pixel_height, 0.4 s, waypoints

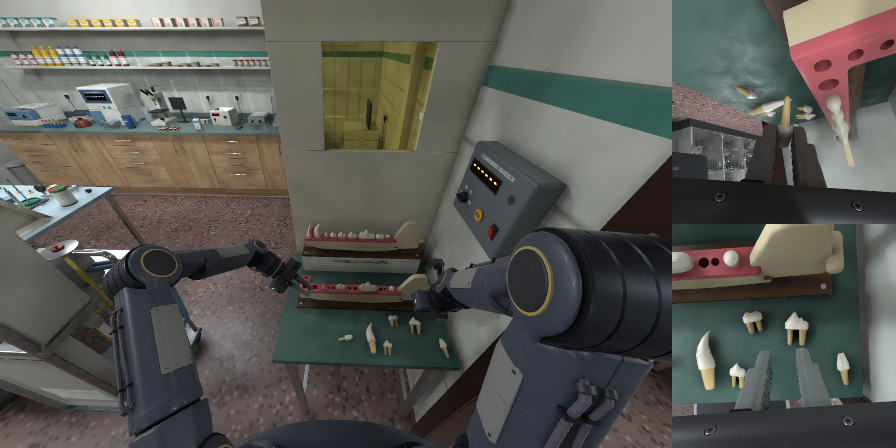R 263 616 369, 0 94 34, 100 0 0, 21. L -95 657 461, 76 62 -20, 42 -23 88, 13. Base. Camera 789, 0 62 78, 100 0 0

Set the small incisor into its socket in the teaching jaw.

R423308173 L302275151473470468497 B500500500
